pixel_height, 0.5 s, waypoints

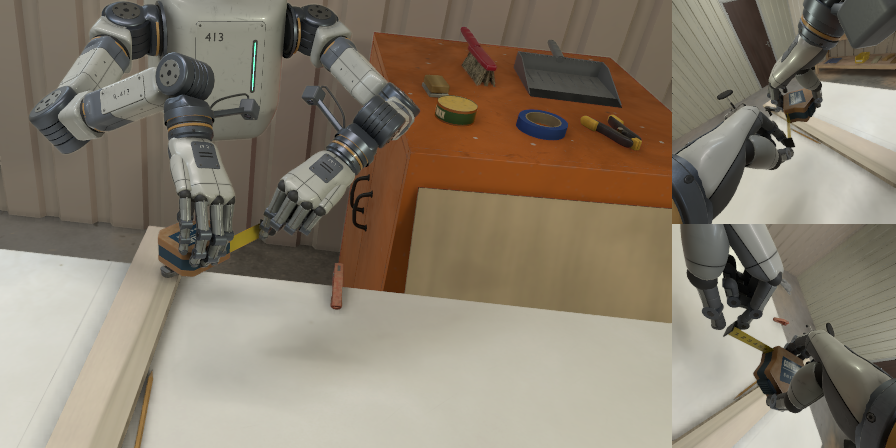R -121 542 779, -18 97 -19, 59 -5 -81, 65, tips 14 6 124, 21 83 125, 5 88 125, -13 92 122, -28 83 109. L -26 548 841, -43 90 -6, 42 26 87, 0, tips 15 -41 125, 16 -61 127, 6 -43 74, -10 -40 66, -21 -39 60. Camera 797, 7 53 84, 99 -12 0

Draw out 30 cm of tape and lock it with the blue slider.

R196241256499499500485t503532496i499486498m500491499r500496500l500501500 L329202249507510479501t502482491i505525490m500500495r500500495l501499495
